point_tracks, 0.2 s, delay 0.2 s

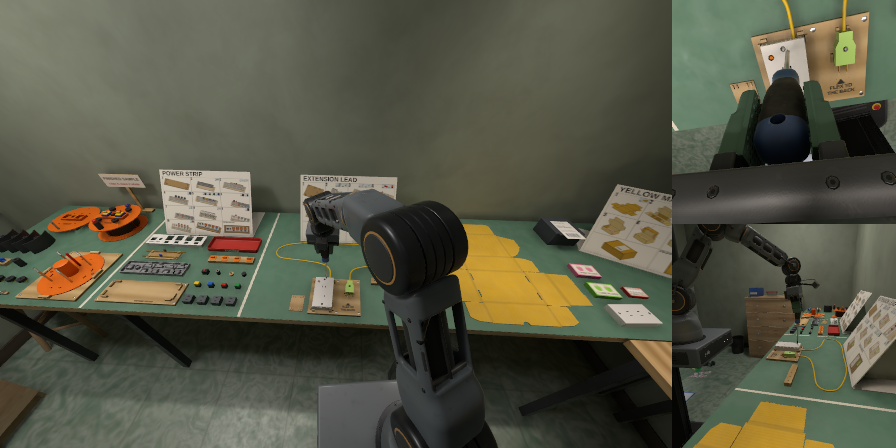R -36 76 727, 2 63 77, 100 5 -6, 31. Base. Camera 745, 0 -76 -66
0: (321.6, 222.9, 0.634)
1: (316.1, 245.9, 0.728)
2: (331.8, 246.7, 0.725)
base: (0.000, 0.000, 0.000)

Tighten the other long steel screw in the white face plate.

0: (321.2, 223.1, 0.635)
1: (317.1, 246.2, 0.729)
2: (329.9, 246.8, 0.727)
